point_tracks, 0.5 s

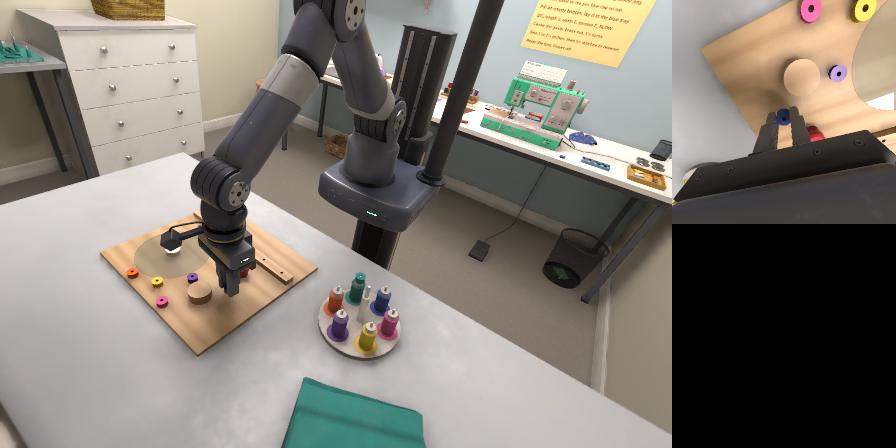R -205 117 658, -14 80 59, -72 -49 50, 19. Base. Camera 546, 14 -80 -58
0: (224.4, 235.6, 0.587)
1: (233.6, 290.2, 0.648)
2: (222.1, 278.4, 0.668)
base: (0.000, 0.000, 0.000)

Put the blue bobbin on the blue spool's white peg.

0: (264.0, 206.5, 0.554)
1: (269.8, 265.3, 0.618)
2: (256.1, 256.8, 0.631)
